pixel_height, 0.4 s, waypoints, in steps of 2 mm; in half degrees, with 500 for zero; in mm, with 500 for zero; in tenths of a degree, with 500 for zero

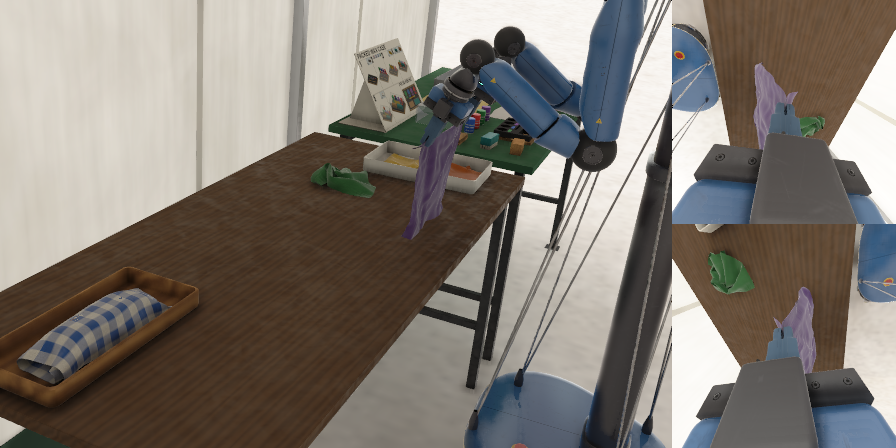R 368 538 1995, -35 92 18, 81 40 -43, 2. L 254 538 1777, -35 92 18, -81 -39 43, 2. Base. Camera 1632, 3 40 92, 100 -7 0

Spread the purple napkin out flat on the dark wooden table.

R464113551503494505503 L433136552503495505498 B500500500
